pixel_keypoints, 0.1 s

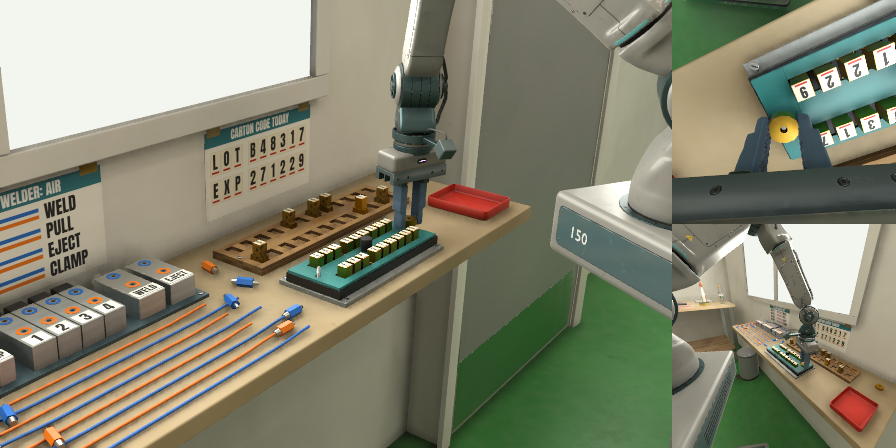R 120 -10 1442, -3 93 37, -82 19 -54, 25. Base. Camera 1329, 3 -93 -37

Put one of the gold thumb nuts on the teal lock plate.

R575389500577492492565491508 B500500500
